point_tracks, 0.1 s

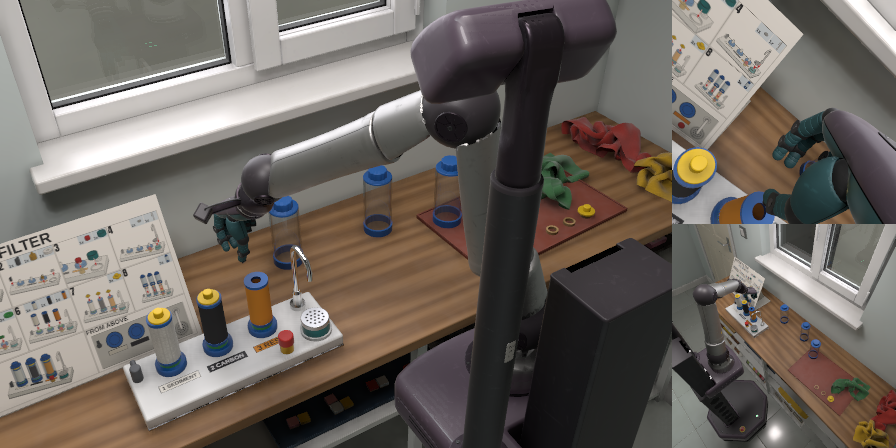R -183 47 1326, 2 80 60, -58 -48 66, 30, tips 15 24 124, 24 69 125, 6 69 125, -10 41 66, -21 39 59. Base. Camera 1868, -4 -79 -61
0: (227.6, 194.4, 1.255)
1: (241.5, 255.4, 1.310)
2: (228.3, 241.7, 1.343)
3: (0.015, 0.024, 0.124)
4: (0.024, 0.069, 0.125)
5: (0.006, 0.069, 0.125)
6: (-0.010, 0.041, 0.066)
7: (-0.021, 0.039, 0.059)
base: (0.000, 0.000, 0.000)

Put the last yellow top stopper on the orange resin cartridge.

0: (258.5, 176.1, 1.285)
1: (270.8, 236.4, 1.340)
2: (257.4, 223.5, 1.374)
3: (0.016, 0.024, 0.124)
4: (0.024, 0.068, 0.125)
6: (-0.010, 0.040, 0.065)
